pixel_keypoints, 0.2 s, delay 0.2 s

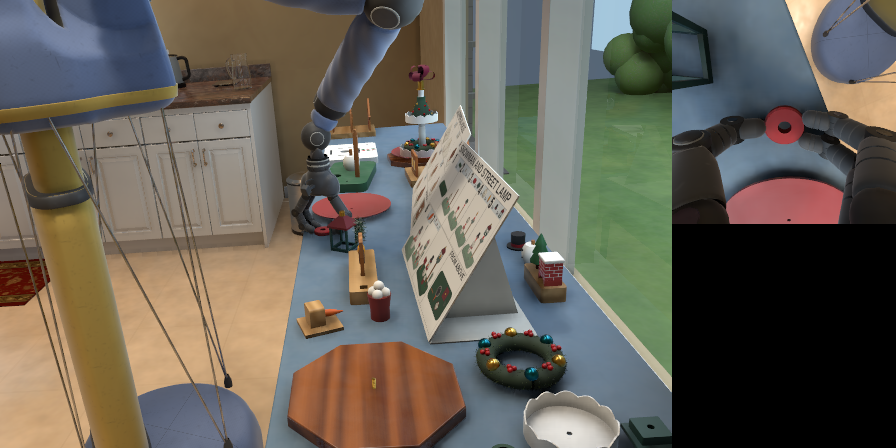R -33 22 1585, 7 94 34, -86 -12 50, 40, tips 0 -33 159, 15 30 160, -15 29 160. Base. Camera 570, -8 -93 -35

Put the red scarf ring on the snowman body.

R483440497493505499480502495t500505499i500494500m500496500 B500500500
